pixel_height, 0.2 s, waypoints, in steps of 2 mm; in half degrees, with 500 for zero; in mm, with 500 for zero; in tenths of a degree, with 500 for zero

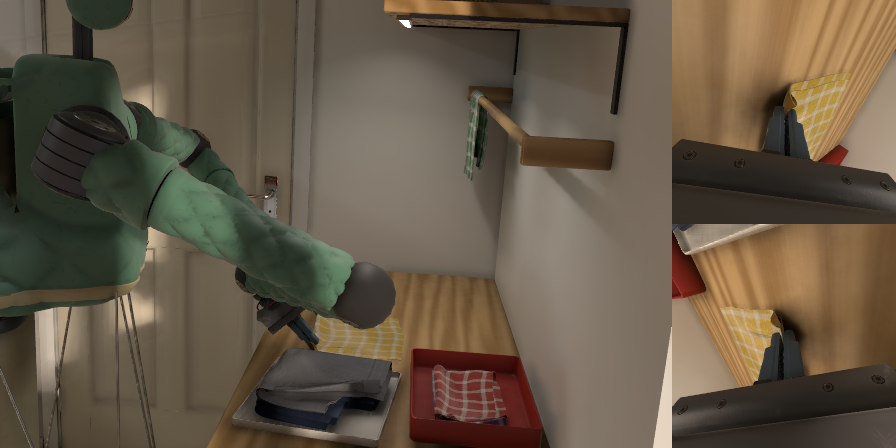R -24 707 1753, 68 73 -6, -73 68 6, 3. L -7 706 1952, 68 73 -6, 73 -68 -6, 2. Base. Camera 1529, 1 23 97, 100 -5 0

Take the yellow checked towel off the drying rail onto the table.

R309340411500500500502 L317311411500500500498 B500500500
